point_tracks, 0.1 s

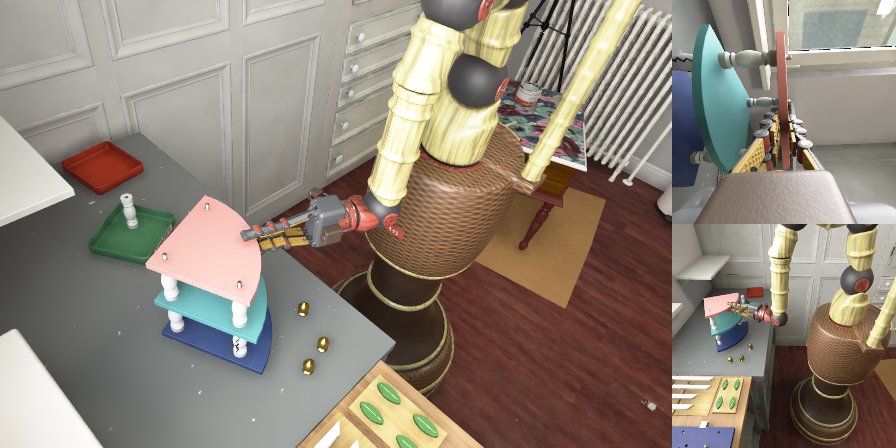R -153 27 842, -89 22 -40, 14 -70 -70, 12. Base. Camera 1628, 14 -70 -70
0: (310.8, 223.4, 0.891)
1: (250.7, 244.0, 0.854)
2: (251.0, 232.0, 0.831)
base: (0.000, 0.000, 0.000)

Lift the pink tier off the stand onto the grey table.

0: (311.4, 221.7, 0.887)
1: (251.1, 240.0, 0.846)
2: (251.3, 232.5, 0.832)
